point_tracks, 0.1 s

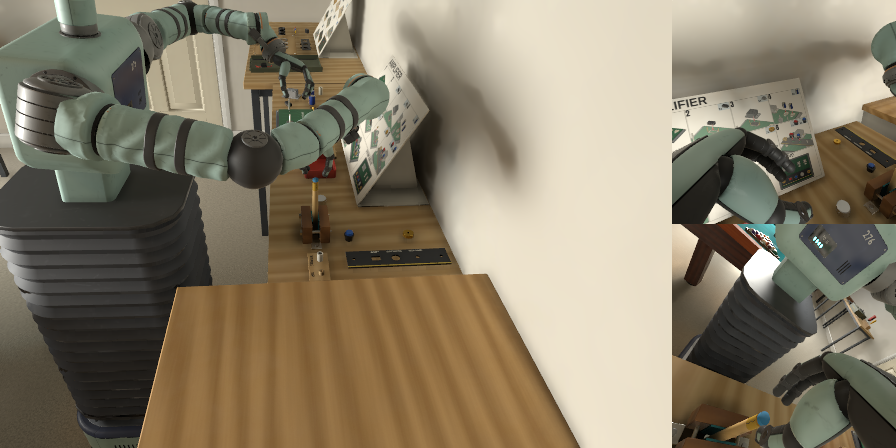R -44 -118 1004, -3 81 59, -94 -22 26, 31, tips 13 17 104, 20 61 106, 5 62 105. L -103 -331 1175, 2 100 -6, -100 2 -8, 31, tips 13 -17 104, 20 -61 106, 5 -61 105. Base. Camera 673, 3 -81 -59
0: (315.0, 116.9, 0.933)
1: (325.6, 171.2, 0.998)
2: (303.7, 166.6, 1.011)
3: (0.013, 0.017, 0.104)
4: (0.020, 0.061, 0.106)
5: (0.005, 0.062, 0.105)
10: (293.8, 47.0, 1.182)
11: (284.6, 92.9, 1.172)
12: (304.8, 93.0, 1.177)
13: (0.013, -0.017, 0.104)
14: (0.020, -0.061, 0.106)
15: (0.005, -0.061, 0.105)
base: (0.000, 0.000, 0.000)

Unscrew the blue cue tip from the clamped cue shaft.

0: (314.7, 120.8, 0.938)
1: (322.0, 177.0, 0.994)
2: (306.7, 167.8, 1.024)
10: (293.8, 47.0, 1.182)
11: (284.5, 92.9, 1.172)
12: (304.8, 93.0, 1.177)
15: (0.005, -0.062, 0.105)
